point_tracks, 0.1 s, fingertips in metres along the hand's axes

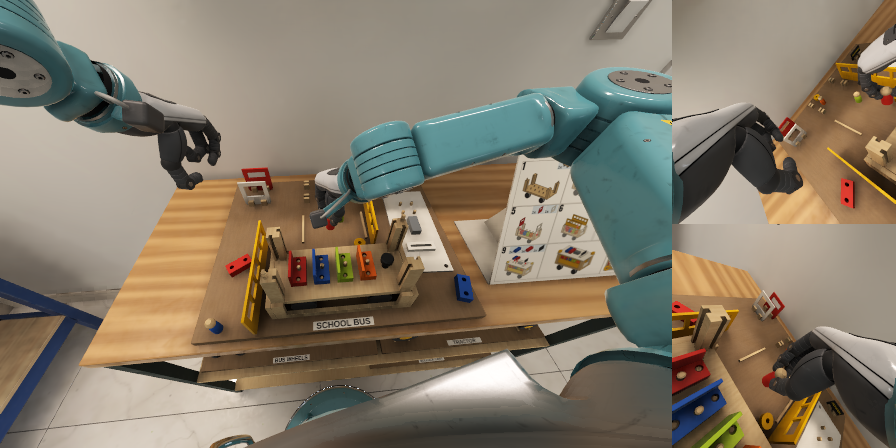R -9 -16 452, -2 61 79, -45 -71 54, 7, tips 16 35 124, 23 58 125, 6 56 125. L -212 -81 368, 0 65 76, -14 75 -64, 18, tips 17 -24 106, 17 -70 108, 6 -43 74. Base. Head -16 50. Camera 483, 0 -64 -77
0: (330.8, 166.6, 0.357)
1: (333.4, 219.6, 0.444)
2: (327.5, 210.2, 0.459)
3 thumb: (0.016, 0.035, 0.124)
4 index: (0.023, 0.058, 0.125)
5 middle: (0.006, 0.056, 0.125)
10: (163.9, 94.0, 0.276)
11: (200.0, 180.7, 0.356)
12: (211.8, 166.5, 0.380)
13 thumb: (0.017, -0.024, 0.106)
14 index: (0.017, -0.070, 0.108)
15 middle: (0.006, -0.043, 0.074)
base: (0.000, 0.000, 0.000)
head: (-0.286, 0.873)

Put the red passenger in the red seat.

0: (319.6, 163.7, 0.327)
1: (324.1, 219.8, 0.416)
2: (321.3, 212.0, 0.428)
3 thumb: (0.016, 0.044, 0.121)
4 index: (0.022, 0.054, 0.123)
5 middle: (0.006, 0.051, 0.123)
10: (163.7, 93.9, 0.276)
11: (200.0, 180.6, 0.355)
12: (211.7, 166.4, 0.380)
13 thumb: (0.016, -0.024, 0.107)
head: (-0.283, 0.872)
